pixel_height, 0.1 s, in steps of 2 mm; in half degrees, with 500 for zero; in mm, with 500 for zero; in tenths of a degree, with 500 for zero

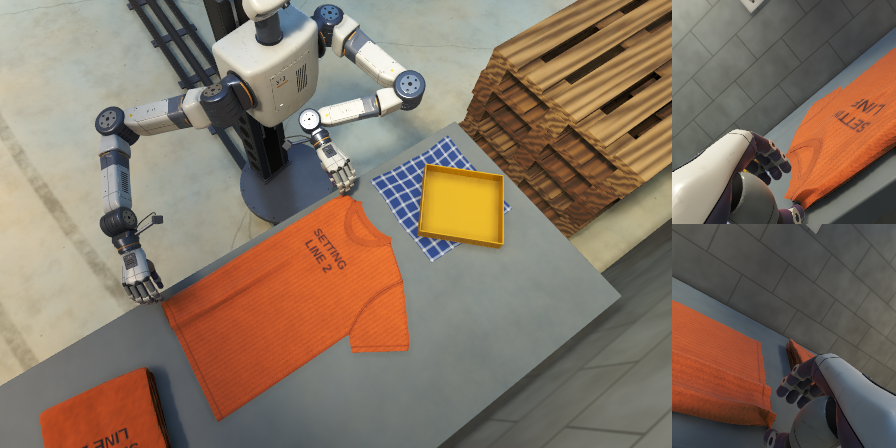R -486 1152 294, 29 85 -44, 25 -51 -83, 38, tips 15 20 124, 21 73 126, 4 73 125, -12 73 121, -27 74 109. L 29 1152 640, 30 84 -44, -43 53 73, 37, tips 15 -20 124, 21 -73 125, 4 -73 125, -12 -73 121, -27 -74 110. Base. Camera 2006, 2 91 40, 100 -2 0

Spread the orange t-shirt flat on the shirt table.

R155289439509499506499t500500500i500499500m500500500r499500500l500500500 L339182439509499506499t500499500i500500500m500500500r500500500l500500500 B500500500
